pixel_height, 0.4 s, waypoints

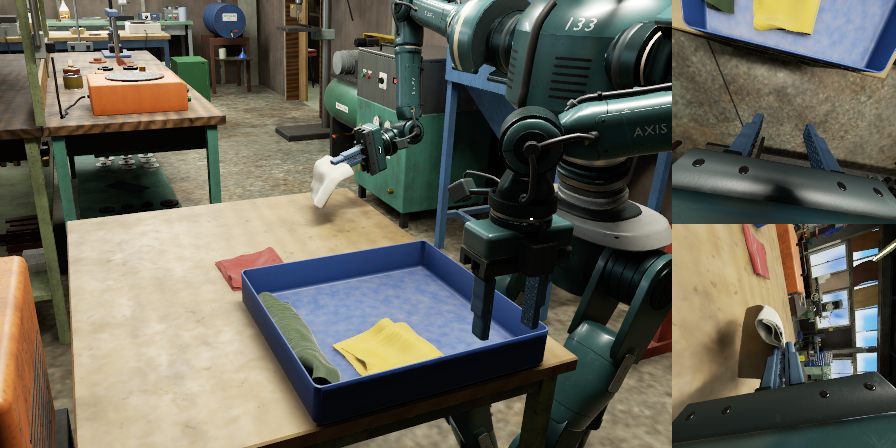R 9 393 1360, -83 25 -50, -22 -97 -13, 5. L 198 354 598, 0 100 -1, 93 1 38, 57. Base. Camera 518, 1 37 93, 100 -2 0

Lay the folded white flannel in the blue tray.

R301162142506487491499 B500500500
